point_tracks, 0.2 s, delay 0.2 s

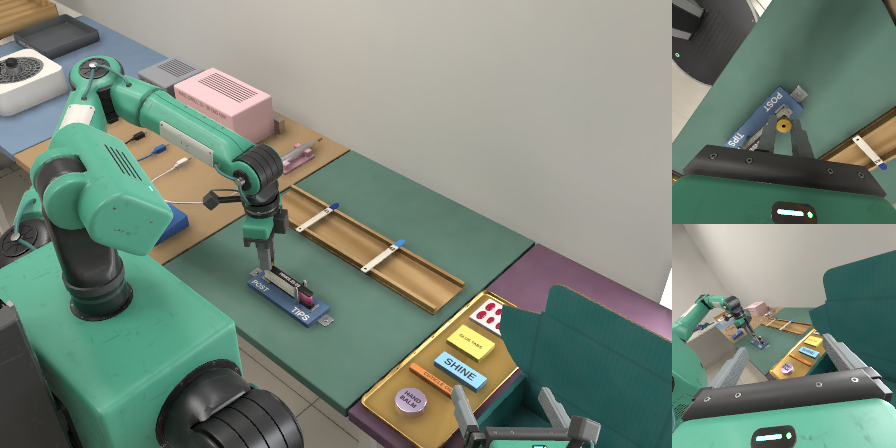R 213 222 967, -15 -51 85, 98 7 21, 110. L -131 66 1454, 3 78 63, 17 -62 76, 21. Base. Camera 1030, -3 -78 -63
0: (537.2, 470.7, 0.865)
1: (454.0, 396.0, 0.953)
2: (548.6, 398.2, 0.981)
10: (260.8, 208.0, 1.379)
11: (269.3, 250.6, 1.470)
12: (264.1, 264.6, 1.439)
base: (0.000, 0.000, 0.000)

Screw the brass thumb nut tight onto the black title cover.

0: (537.1, 470.6, 0.865)
1: (454.0, 395.9, 0.953)
2: (548.6, 398.0, 0.981)
10: (260.8, 208.3, 1.380)
11: (268.3, 251.4, 1.470)
12: (264.7, 263.8, 1.442)
